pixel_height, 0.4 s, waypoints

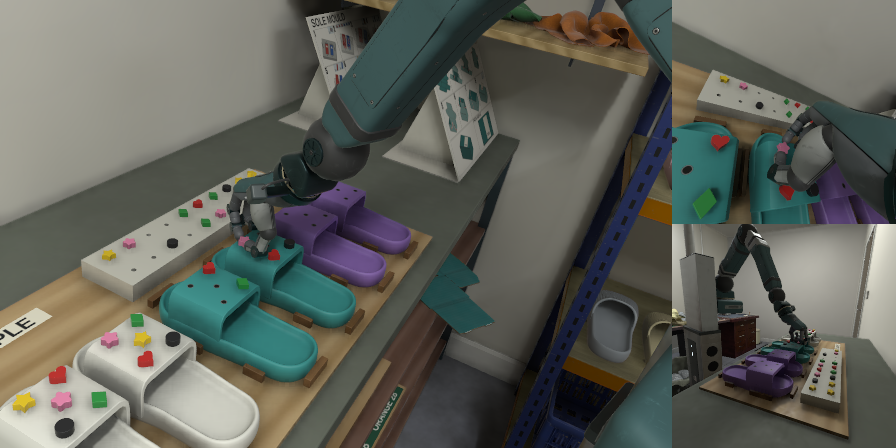R -59 447 676, -12 99 -5, -55 -3 83, 9, tips 17 29 106, 18 62 108, 7 44 67. Base. Camera 518, 8 50 86, 99 -16 0

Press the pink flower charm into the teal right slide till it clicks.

R243245071500500500505t500498501i499507499m500500507 B500500500
